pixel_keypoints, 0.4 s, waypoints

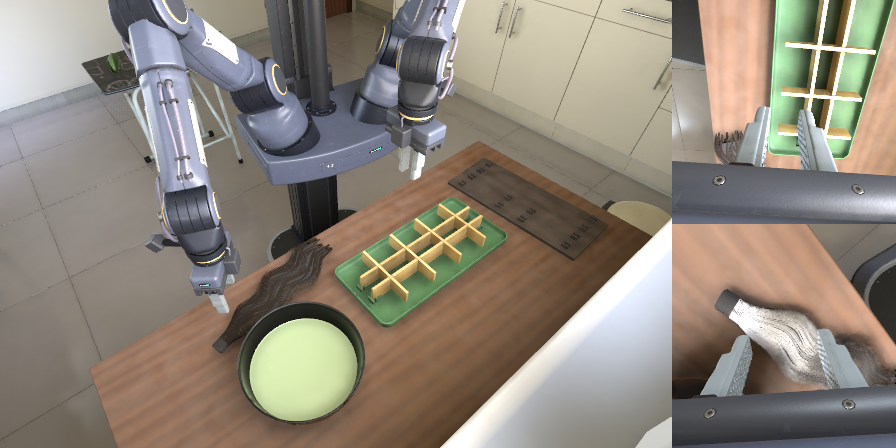R -213 132 787, 3 69 73, -1 -73 69, 56. L 150 -111 829, 4 69 72, 60 56 -57, 24. Base. Camera 748, -4 -69 -72

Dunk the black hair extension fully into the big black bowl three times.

R372553513390634512386587510 L578339500580424500565409500
